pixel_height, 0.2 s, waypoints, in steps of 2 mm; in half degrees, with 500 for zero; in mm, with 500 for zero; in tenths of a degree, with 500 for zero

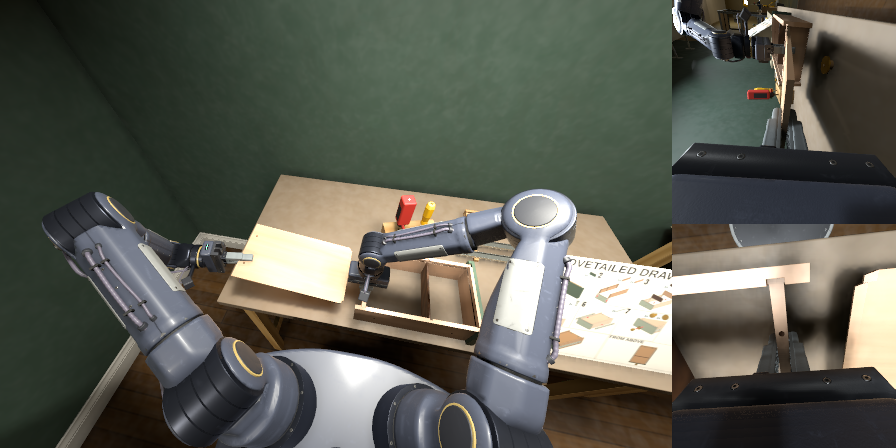R 93 730 329, 0 100 0, -98 0 19, 12. L -261 649 388, 98 17 4, -17 99 3, 6. Base. Camera 1583, 0 78 63, 100 0 0

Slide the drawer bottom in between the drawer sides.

R365288426500500500514 L248258467500500499494 B500500500
